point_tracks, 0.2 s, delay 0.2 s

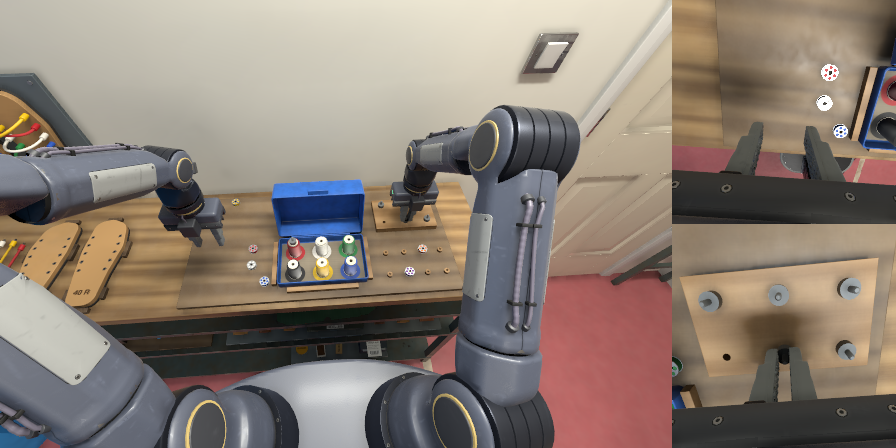R 200 -22 843, 0 59 80, 100 -6 4, 10. L -290 38 683, 0 60 80, 100 -5 4, 40. Base. Head -4 53. Camera 716, 0 -59 -80
0: (414.7, 185.9, 0.746)
1: (400.2, 215.6, 0.842)
2: (410.8, 215.0, 0.844)
10: (187.7, 205.8, 0.587)
11: (221.7, 238.7, 0.684)
12: (195.0, 240.1, 0.682)
base: (0.000, 0.000, 0.000)
head: (-0.071, 0.932)

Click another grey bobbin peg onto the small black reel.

0: (415.2, 184.3, 0.742)
1: (402.5, 214.3, 0.838)
2: (409.5, 213.9, 0.839)
head: (-0.068, 0.930)
